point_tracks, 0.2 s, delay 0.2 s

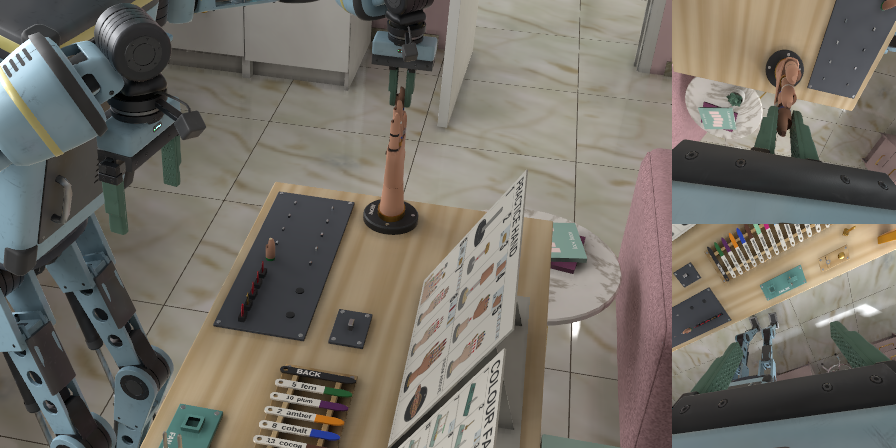R -234 -31 1229, -3 83 56, -39 51 -77, 110. L 120 -233 1857, -4 83 56, -98 -15 15, 16. Base. Camera 1100, 3 -83 -56
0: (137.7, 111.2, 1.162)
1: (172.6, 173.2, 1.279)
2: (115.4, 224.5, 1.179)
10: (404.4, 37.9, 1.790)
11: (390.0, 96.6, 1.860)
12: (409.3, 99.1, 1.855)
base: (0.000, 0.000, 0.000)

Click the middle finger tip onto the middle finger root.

0: (137.8, 111.2, 1.162)
1: (172.6, 173.2, 1.279)
2: (115.5, 224.5, 1.180)
10: (403.7, 47.2, 1.801)
11: (393.7, 106.1, 1.870)
12: (404.3, 107.4, 1.867)
